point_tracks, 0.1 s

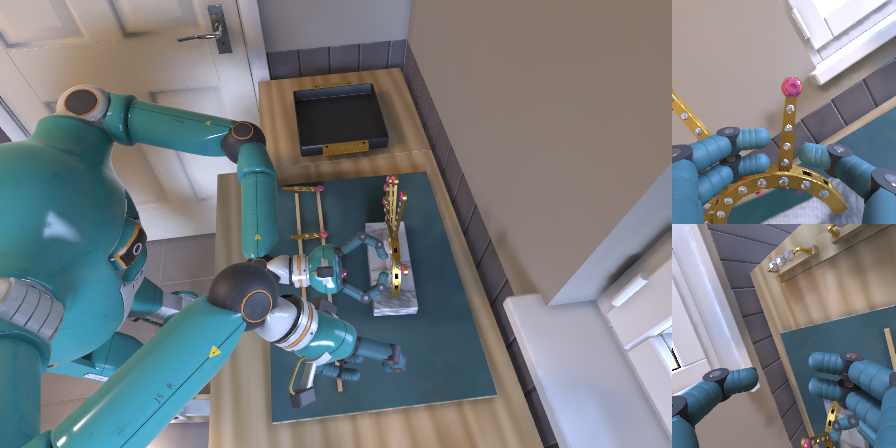R 54 197 588, 65 51 56, -74 23 64, 40, tips 0 -29 129, 12 28 131, -12 28 130. L 96 76 801, 100 -7 2, 7 100 1, 22, tips 0 20 130, 12 -19 131, -12 -19 131. Base. Camera 853, -2 -59 -81
0: (315.3, 334.9, 0.521)
1: (392.5, 366.5, 0.569)
2: (357.7, 367.4, 0.607)
3: (0.000, -0.029, 0.129)
4: (0.012, 0.028, 0.131)
5: (-0.012, 0.028, 0.130)
10: (322.2, 268.4, 0.799)
11: (387.3, 275.4, 0.801)
12: (385.9, 252.7, 0.801)
13: (0.000, 0.020, 0.130)
14: (0.012, -0.019, 0.131)
15: (-0.012, -0.019, 0.131)
base: (0.000, 0.000, 0.000)

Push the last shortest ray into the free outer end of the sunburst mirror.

0: (315.2, 334.7, 0.520)
1: (392.6, 366.4, 0.569)
2: (357.5, 367.3, 0.607)
4: (0.012, 0.028, 0.130)
10: (307.2, 258.1, 0.789)
11: (371.4, 269.9, 0.804)
12: (371.4, 246.2, 0.806)
13: (0.000, 0.021, 0.130)
14: (0.012, -0.020, 0.131)
15: (-0.012, -0.020, 0.131)
